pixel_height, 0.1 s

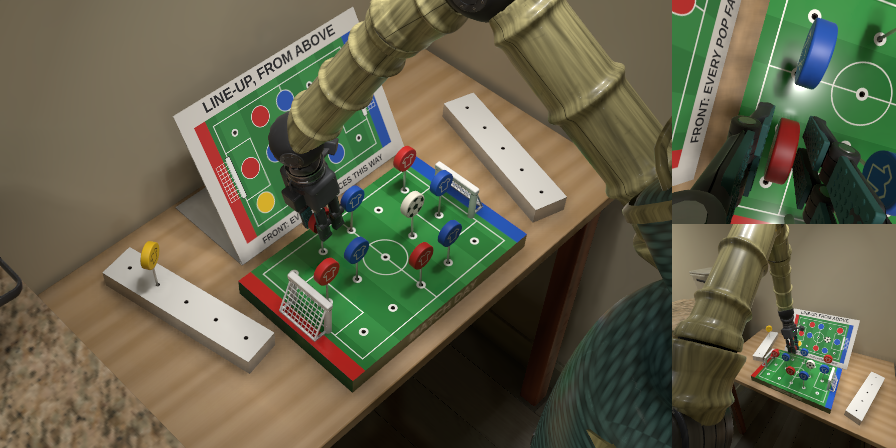R -19 1343 1155, 16 98 14, 70 -1 -72, 28. Camera 1462, 0 76 65, 100 0 0

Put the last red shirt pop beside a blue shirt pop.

R321218120500500500508
